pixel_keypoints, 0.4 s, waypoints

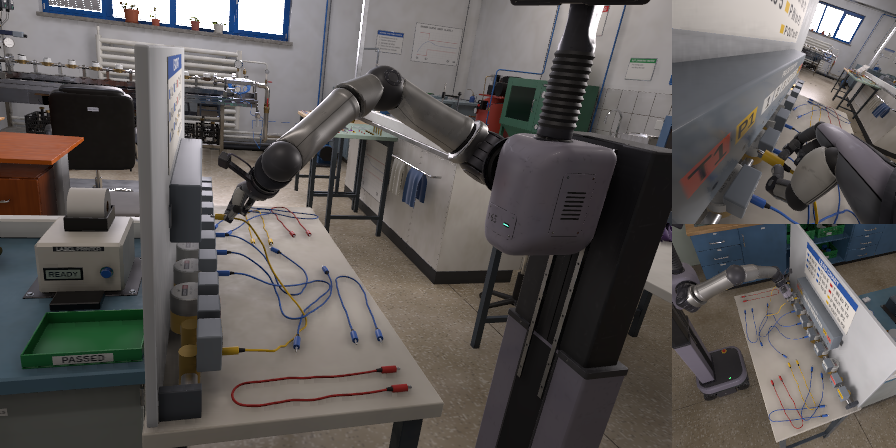R -222 -9 938, -58 79 19, -15 -33 93, 2, tips 14 26 91, 16 45 93, 6 38 53, -8 36 47. Base. Camera 1352, 10 -94 -32

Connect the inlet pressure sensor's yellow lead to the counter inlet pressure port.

R414418498383495499384491493t502517490i504483487m500500500r500500500 B500500500
